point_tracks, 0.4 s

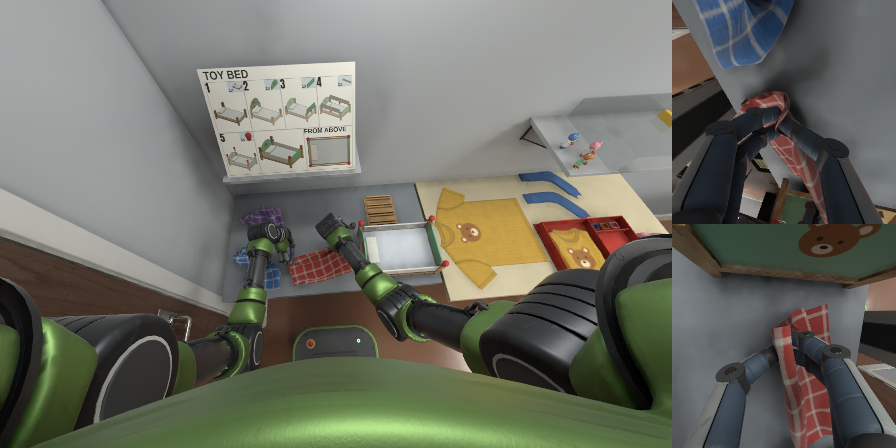R 21 93 1008, 24 60 76, 19 74 -65, 0, tips 0 -3 144, 12 6 148, -12 11 144. L -181 140 984, 17 71 69, 24 -71 66, 0, tips 0 2 145, 12 -11 145, -12 -8 148. Base. Camera 1004, 0 -47 -88
0: (332.8, 228.4, 0.916)
1: (339.5, 243.3, 1.014)
2: (340.5, 247.1, 1.001)
3: (0.000, -0.003, 0.144)
4: (0.012, 0.006, 0.148)
5: (-0.012, 0.011, 0.144)
10: (281.0, 237.7, 0.902)
11: (291.5, 255.3, 0.991)
12: (289.7, 259.2, 0.978)
13: (0.000, 0.002, 0.145)
14: (0.012, -0.011, 0.145)
15: (-0.012, -0.008, 0.148)
base: (0.000, 0.000, 0.000)

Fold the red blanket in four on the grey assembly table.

0: (330.9, 225.1, 0.962)
1: (337.7, 240.7, 1.057)
2: (338.6, 244.2, 1.043)
3: (0.000, 0.016, 0.133)
4: (0.012, -0.014, 0.138)
5: (-0.012, 0.001, 0.140)
10: (282.0, 234.2, 0.946)
11: (291.5, 252.3, 1.032)
12: (289.9, 255.9, 1.018)
13: (0.000, -0.019, 0.132)
14: (0.012, 0.000, 0.140)
15: (-0.012, 0.013, 0.138)
